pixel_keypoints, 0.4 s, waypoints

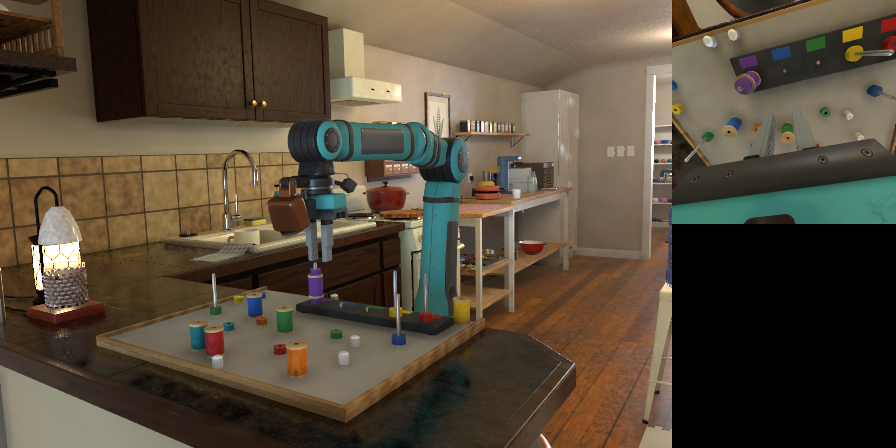R -32 61 1118, 4 99 12, 80 3 -60, 24. Camera 337, -4 -99 -12

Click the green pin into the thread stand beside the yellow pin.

R404461548400545548415548549
